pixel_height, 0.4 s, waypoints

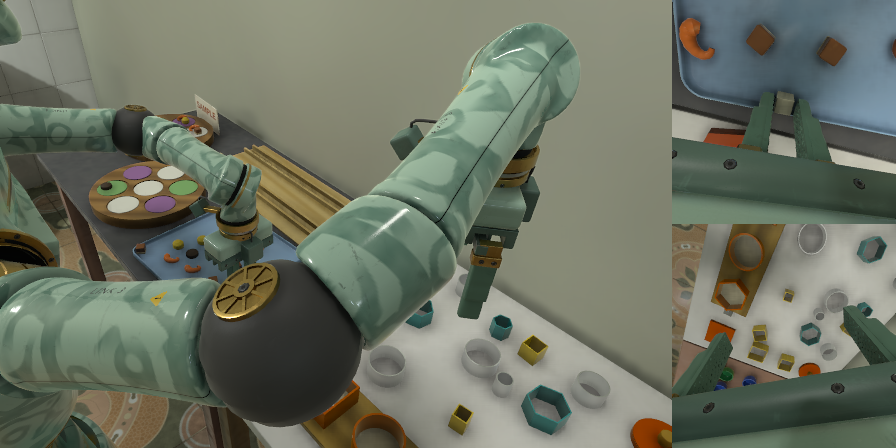R 158 339 391, 0 100 0, 13 0 99, 110. L -139 606 636, 0 100 0, 69 0 73, 21. Base. Camera 634, 3 59 81, 100 -5 0

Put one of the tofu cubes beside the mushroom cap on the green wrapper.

R464266295 L242281027500500500497 B500500500
